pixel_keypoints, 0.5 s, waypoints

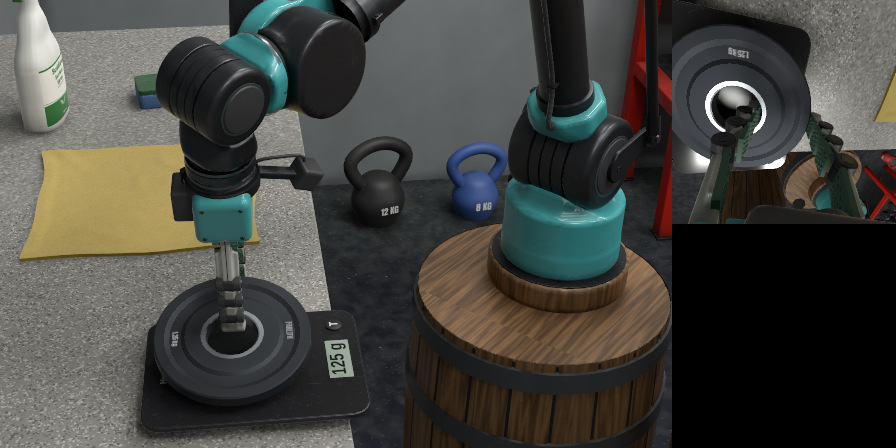R -105 69 1062, 0 71 70, -5 -70 71, 53. Camera 684, -1 -85 -52

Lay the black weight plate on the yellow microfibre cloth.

R357355533367508545369439532
